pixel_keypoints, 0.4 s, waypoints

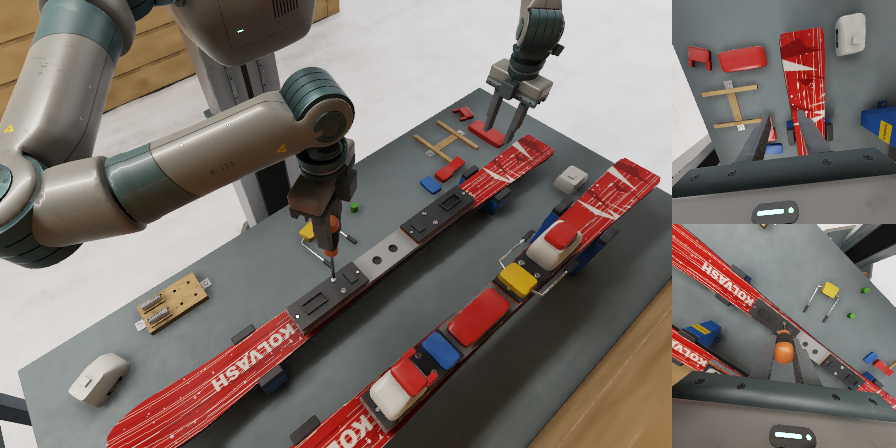R -11 17 640, 4 58 81, 38 -76 52, 29. L 413 -234 953, 4 58 81, 62 62 -47, 50. Base. Camera 801, -4 -58 -81

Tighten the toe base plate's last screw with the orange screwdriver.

R492446480499521496492509472 L677300500 B500500500
